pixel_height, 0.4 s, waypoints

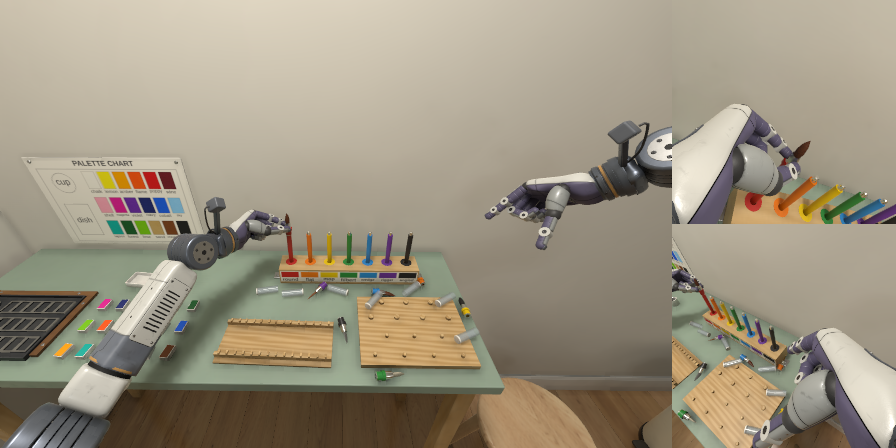R 336 297 445, -56 79 -25, -30 9 95, 72, tips 15 -12 123, 15 106 124, 6 44 74, -10 40 66, -21 39 60. L -130 393 590, 89 35 30, 30 5 -95, 1, tips 18 -36 124, 16 -59 126, 7 -45 62, -10 -43 56, -22 -41 51. Base. Camera 558, 0 55 84, 100 0 0

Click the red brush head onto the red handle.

R513226261500500500499t500500500i500500500m500500501r500500500l500500500 L283227161499500500512t499510500i499490500m500501505r500500503l500500503 B500500500
